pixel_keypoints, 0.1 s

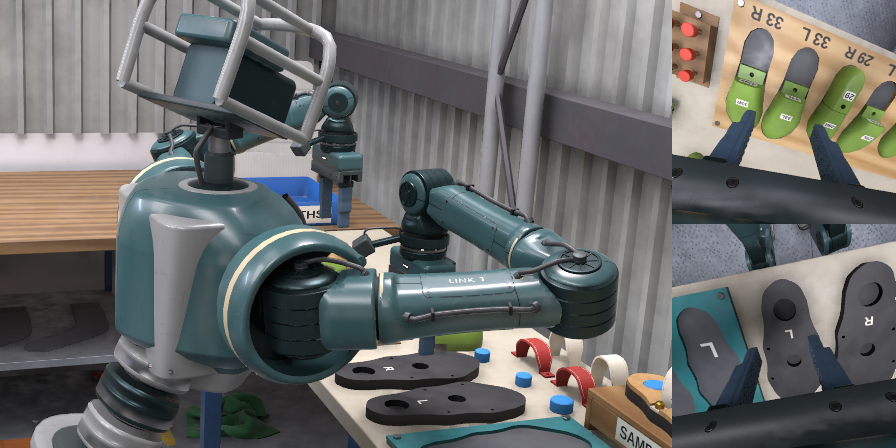R 112 159 1515, -5 97 24, -38 -24 89, 52. L -3 -14 1949, -5 97 25, -45 -24 86, 60. Base. Camera 633, 5 -97 -24

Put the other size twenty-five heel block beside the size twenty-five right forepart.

R602518486610657487582633486 L500388500
